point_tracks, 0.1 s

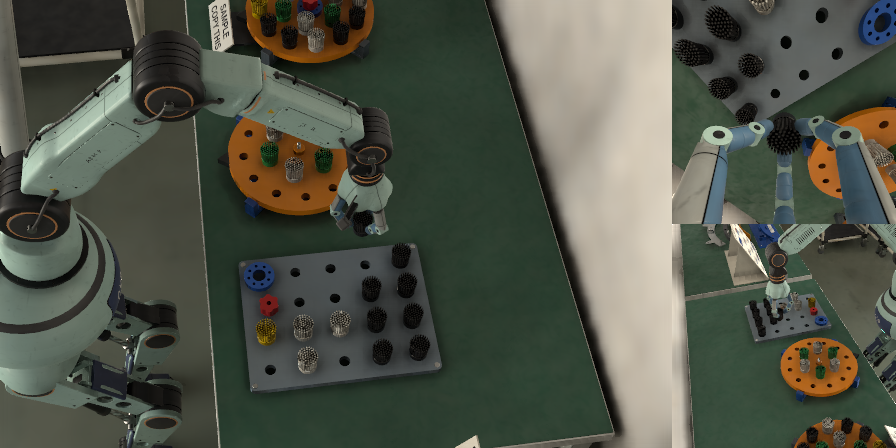R 50 -8 1788, -1 53 85, -57 -70 43, 28, tips 0 -22 145, 20 11 145, -18 11 145. Base. Camera 1649, 3 -53 -85
0: (364.6, 181.9, 1.686)
1: (369.7, 227.9, 1.778)
2: (354.5, 209.7, 1.798)
3: (0.000, -0.022, 0.145)
4: (0.020, 0.011, 0.145)
5: (-0.018, 0.011, 0.145)
base: (0.000, 0.000, 0.000)

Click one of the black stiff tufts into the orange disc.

0: (355.1, 159.0, 1.703)
1: (357.7, 203.0, 1.798)
2: (347.5, 190.5, 1.812)
3: (0.000, 0.005, 0.129)
4: (-0.014, -0.008, 0.120)
5: (0.014, -0.009, 0.120)
